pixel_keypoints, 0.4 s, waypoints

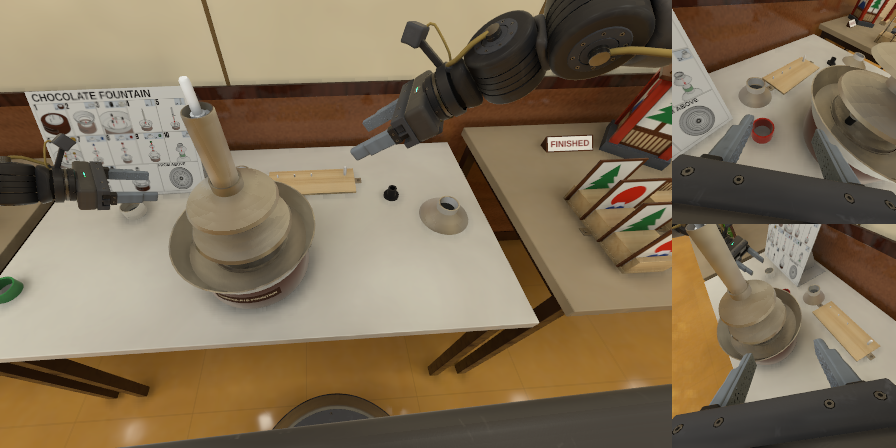R 50 -145 471, -72 23 65, 29 -75 59, 73. L -431 -87 645, 70 -8 71, 59 63 -51, 73. Base. Camera 641, 0 -62 -78

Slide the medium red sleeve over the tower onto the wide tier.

R711301469618379488626335485 L297461701355477676346445666 B500500500
